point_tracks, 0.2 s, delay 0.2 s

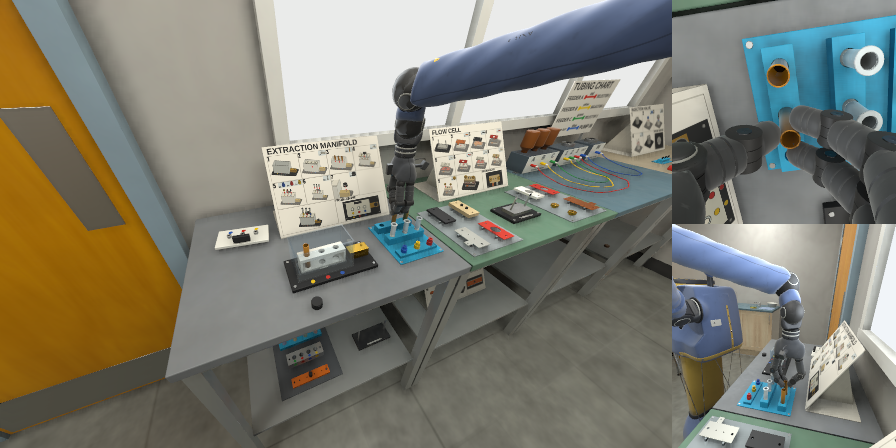R 201 -56 765, 0 83 56, 18 55 -81, 5, tips 0 -14 176, 15 13 177, -15 13 177. Base. Head -1 34. Camera 1376, 0 -82 -57
0: (400.4, 172.6, 0.697)
1: (393.2, 204.7, 0.775)
2: (396.1, 208.3, 0.755)
3: (0.000, -0.014, 0.176)
4: (0.015, 0.013, 0.177)
5: (-0.015, 0.013, 0.177)
base: (0.000, 0.000, 0.000)
head: (-0.023, 0.599)

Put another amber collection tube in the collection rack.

0: (401.7, 160.1, 0.674)
1: (394.5, 194.8, 0.750)
2: (396.9, 197.6, 0.733)
3: (0.000, -0.008, 0.173)
4: (0.015, 0.009, 0.176)
5: (-0.015, 0.008, 0.176)
head: (-0.022, 0.599)
